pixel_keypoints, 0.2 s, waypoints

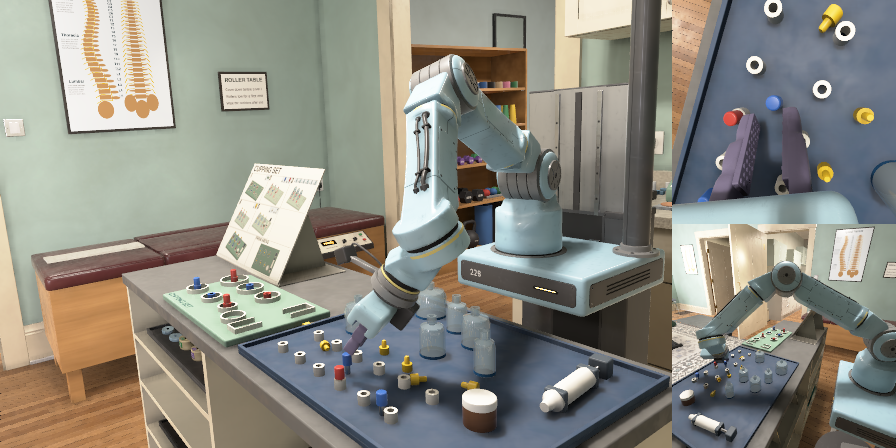R 35 167 789, -47 79 39, 42 -19 89, 21. Base. Camera 373, -6 -98 -18

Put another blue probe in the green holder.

R554599513507697513518680512 B500499500
